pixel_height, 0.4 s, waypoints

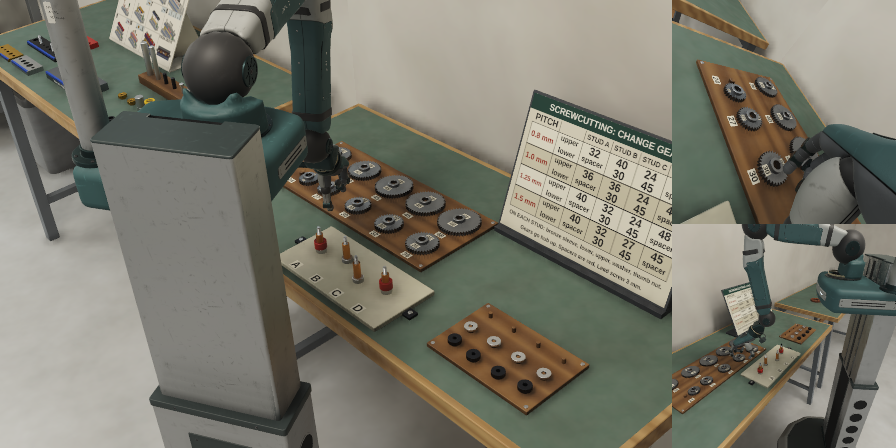R -100 1086 1703, 1 100 2, 37 -2 93, 42, tips 15 8 119, 15 87 123, 6 44 74. Base. Camera 1173, -5 56 83, 100 9 0

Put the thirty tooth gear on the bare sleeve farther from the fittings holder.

R355193040501501500484t501511487i501487485m500500500
